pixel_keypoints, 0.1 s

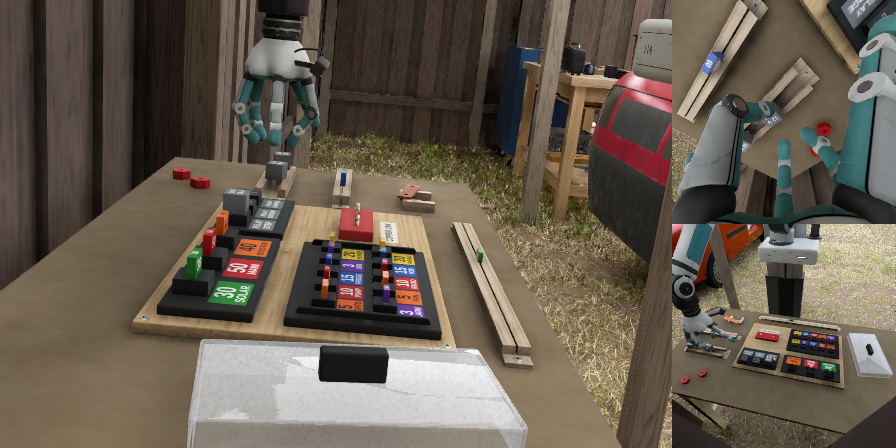R -99 -140 1243, -10 96 26, -97 -15 19, 45, tips 0 -30 147, 112 -36 130, 17 25 146, -17 25 146, -113 -37 129. Base. Camera 1153, 8 -96 -26

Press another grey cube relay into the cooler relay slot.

R444275524458391524418382525t500500500i501500499m500500500r500500500l501501501
